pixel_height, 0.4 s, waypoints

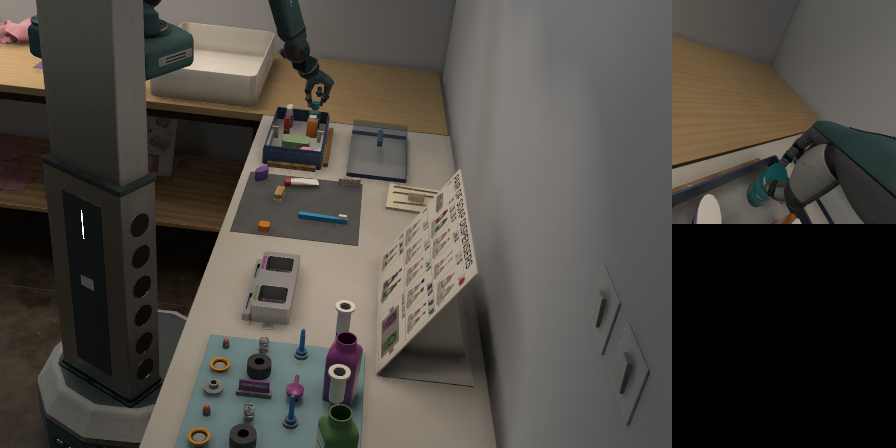R 26 924 2293, -10 98 17, 87 0 50, 11, tips 17 28 124, 15 65 125, 7 45 62. Base. Camera 1026, 5 51 86, 100 -10 0

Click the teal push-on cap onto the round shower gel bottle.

R315104094500500500489t500517495i503482494m500500500
